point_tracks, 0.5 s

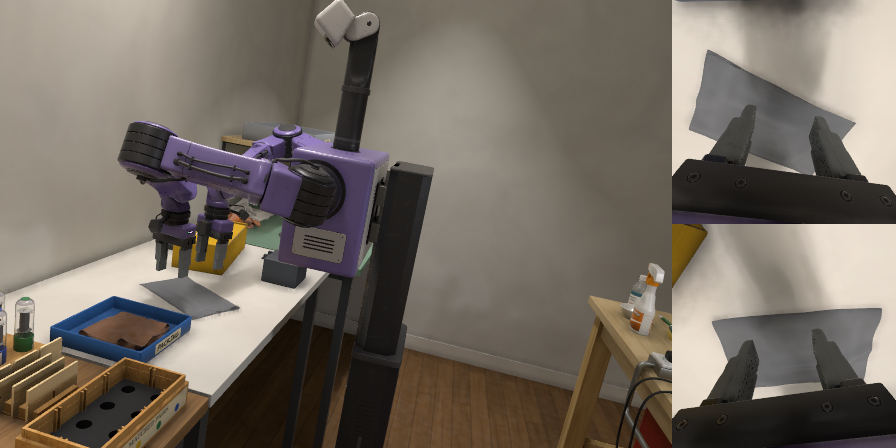R -345 100 1449, -19 96 18, 80 26 -53, 59. L -411 112 1337, -14 96 25, -90 -22 38, 60. Base. Camera 554, 17 -96 -22
0: (215.0, 217.3, 1.427)
1: (198.5, 255.6, 1.470)
2: (218.2, 264.3, 1.428)
10: (174.2, 221.9, 1.308)
11: (159.0, 263.7, 1.352)
12: (183.8, 271.8, 1.322)
base: (0.000, 0.000, 0.000)

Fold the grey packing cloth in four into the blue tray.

0: (222.9, 219.3, 1.421)
1: (207.6, 257.1, 1.471)
2: (223.7, 267.0, 1.415)
10: (170.7, 220.4, 1.316)
11: (160.9, 260.9, 1.374)
12: (176.4, 271.4, 1.318)
